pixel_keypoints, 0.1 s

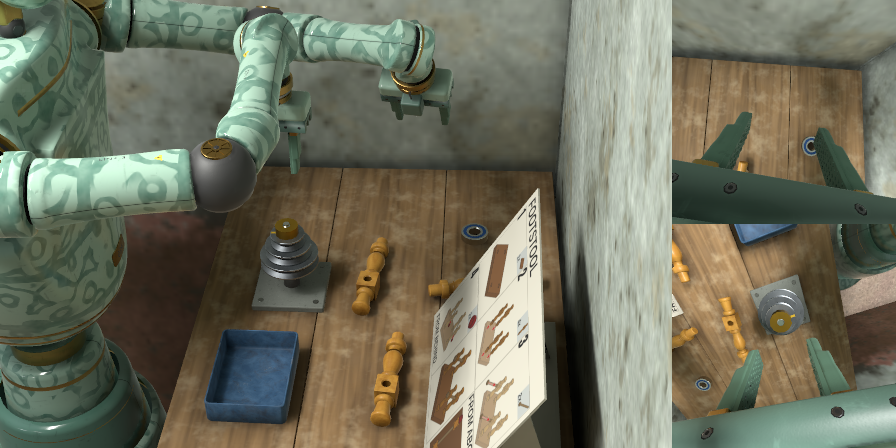R -92 -94 1732, 4 79 61, -98 -8 18, 47. L 145 -183 1869, 17 39 91, 96 13 -24, 66. Base. Camera 1992, -5 -79 -61

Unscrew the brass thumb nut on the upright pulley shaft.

R435327507462426507420421507 L578298507610355507561346507 B500500500
